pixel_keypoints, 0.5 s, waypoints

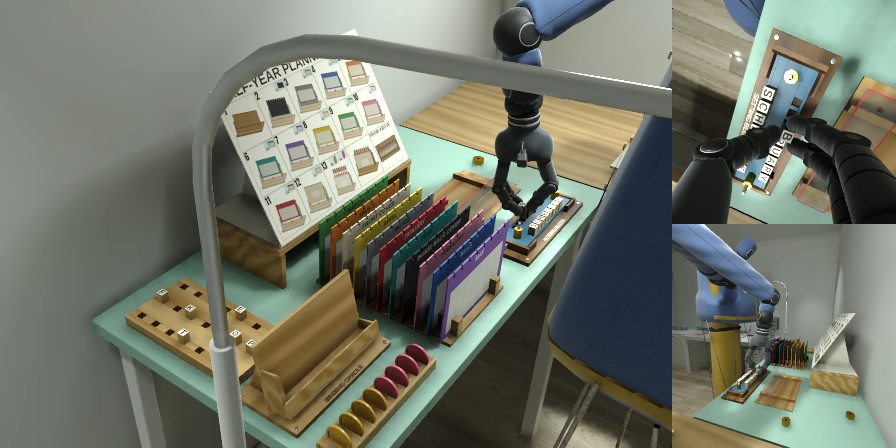R 388 -43 1482, 15 83 54, -94 -6 34, 6, tips 0 -15 176, 15 12 177, -15 14 178. Base. Camera 856, 0 -83 -56

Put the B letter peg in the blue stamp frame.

R686398504690474504681473503t500503498i500500499m500495498 B500500500
